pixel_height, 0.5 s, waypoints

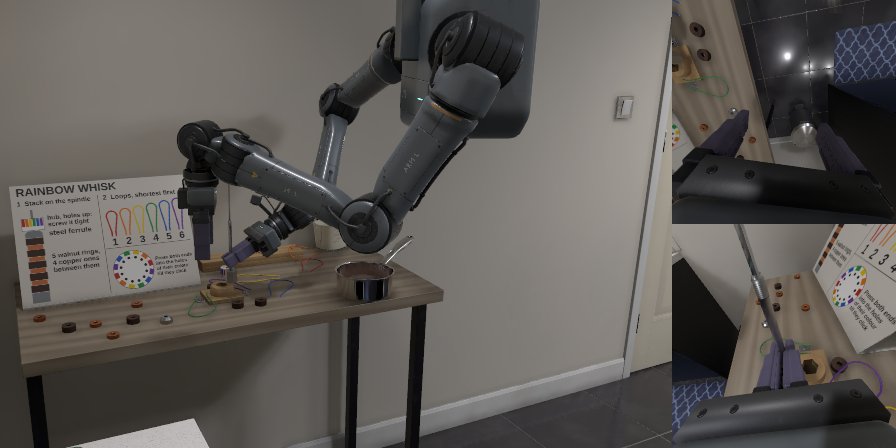R -247 510 1525, -78 47 -42, -47 1 88, 7. L -252 392 1257, 0 100 0, 12 0 -99, 94. Base. Camera 617, 0 26 96, 100 -2 0

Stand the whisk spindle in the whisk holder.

R219262090499501502493 L203244226 B500500500
